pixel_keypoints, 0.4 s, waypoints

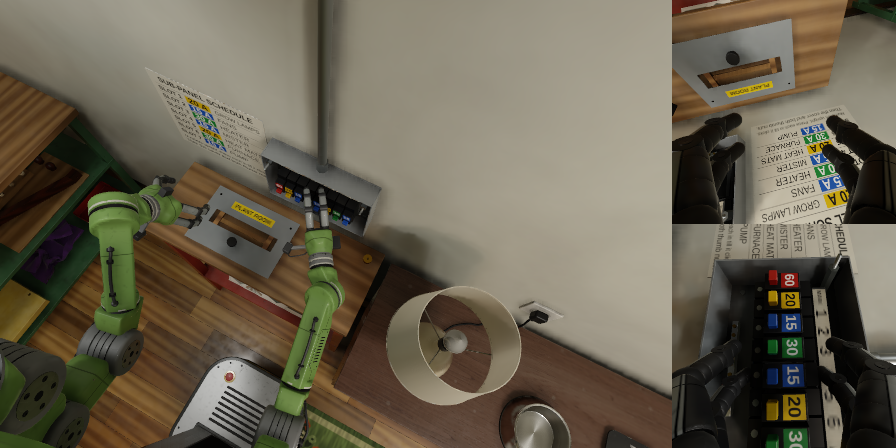R -56 -59 980, -12 -92 38, 4 -38 -92, 90, tips 18 -53 147, 18 53 147, -18 43 148, -18 -44 148. L -378 -60 937, 12 -18 98, -79 -62 -2, 91, tips 18 53 146, 18 -53 147, -18 -53 147, -18 54 147. Base. Camera 1972, 4 -39 -92

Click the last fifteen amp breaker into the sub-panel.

R473552481470499487468472478t500500500i500500500m500496500r500504500 L321472500330441500367484500t500500500i500500500m500501500r500499500 B499499500
